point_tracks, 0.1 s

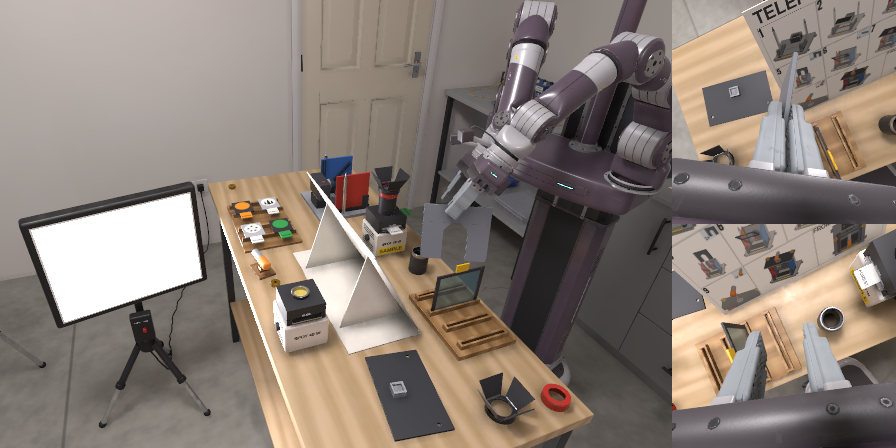R 286 -56 1139, -51 78 37, -12 -49 86, 36. L 242 -29 951, -58 73 35, 16 -32 93, 7. Base. Camera 810, 4 -85 -53
0: (481.2, 160.2, 1.095)
1: (454.6, 205.6, 1.115)
2: (446.9, 195.4, 1.164)
10: (493.6, 163.6, 0.908)
11: (452.3, 207.1, 0.963)
12: (453.2, 211.0, 0.938)
base: (0.000, 0.000, 0.000)

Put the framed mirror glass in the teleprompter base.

0: (496.6, 175.3, 1.082)
1: (470.4, 221.5, 1.096)
2: (459.5, 210.3, 1.144)
10: (493.8, 163.5, 0.908)
11: (452.5, 207.5, 0.960)
12: (453.3, 210.4, 0.941)
